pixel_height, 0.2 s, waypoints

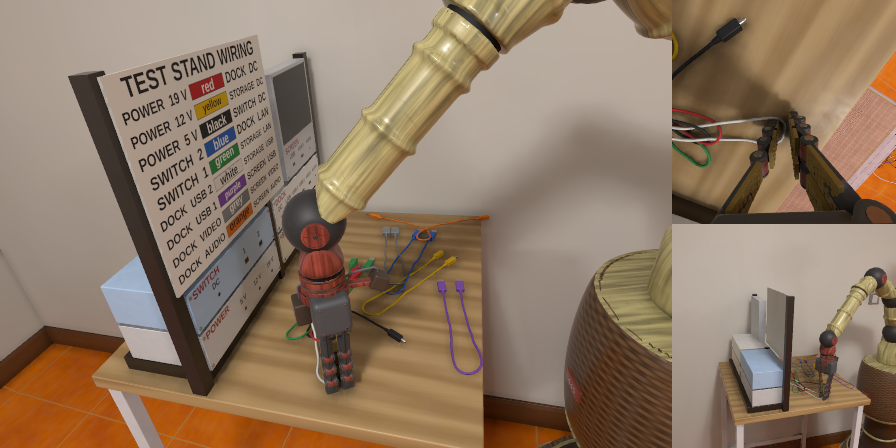R -54 529 471, 0 100 0, 27 0 -96, 14. Base. Camera 549, -5 48 88, 99 10 0

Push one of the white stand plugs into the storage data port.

R335372021500500500501 B500500500
